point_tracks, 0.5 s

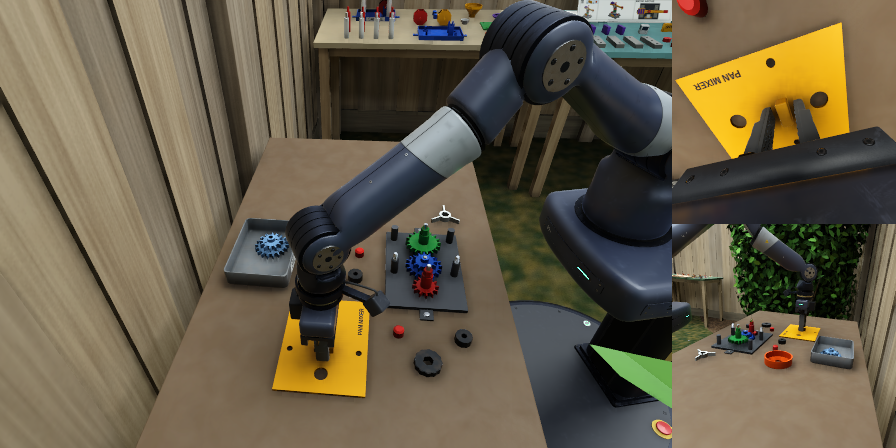R -19 192 703, 2 77 64, -10 64 -76, 27. Base. Camera 617, -2 -77 -64
0: (320.1, 293.1, 0.626)
1: (324.7, 330.9, 0.721)
2: (321.2, 355.8, 0.685)
base: (0.000, 0.000, 0.000)

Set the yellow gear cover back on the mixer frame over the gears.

0: (319.6, 292.5, 0.626)
1: (323.5, 337.2, 0.711)
2: (322.0, 347.8, 0.695)
